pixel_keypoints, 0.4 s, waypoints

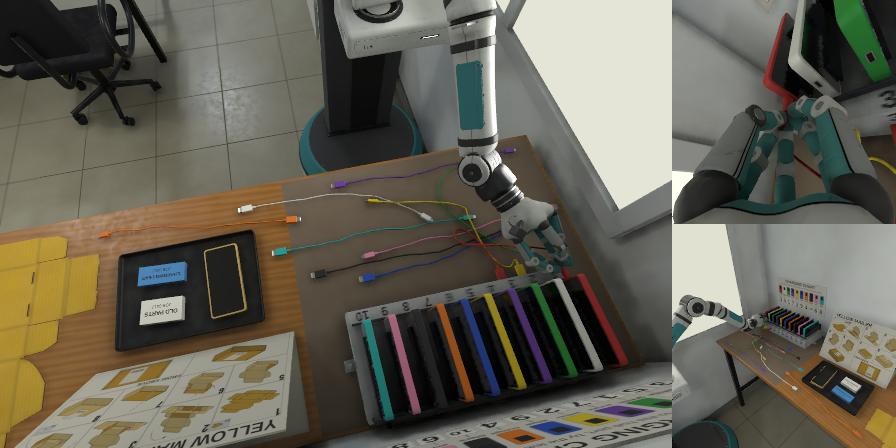R 456 75 693, 62 78 -9, 7 6 100, 0, tips 0 -5 143, 19 -5 145, 10 5 147, 0 5 149, -8 -1 151. Base. Camera 1599, -2 -39 -92

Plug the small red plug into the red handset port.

R684487496726555495720554495t500497499i492502495m492495492r501493493l512501491 B500500500
